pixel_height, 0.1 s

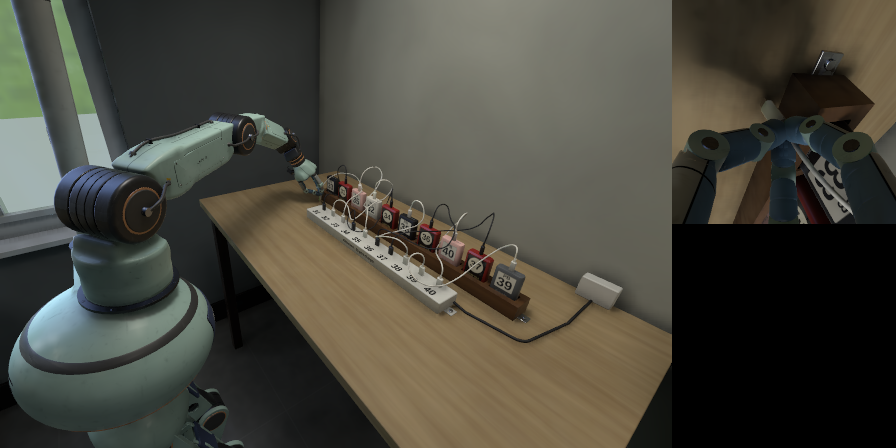R -52 512 1213, 51 85 13, 79 -52 33, 0, tips 0 -6 145, 6 3 148, -6 3 148. Base. Camera 556, 2 48 88, 100 -3 0

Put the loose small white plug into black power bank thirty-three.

R318191046500500500500t500503499i491495495m510495495 B500500500
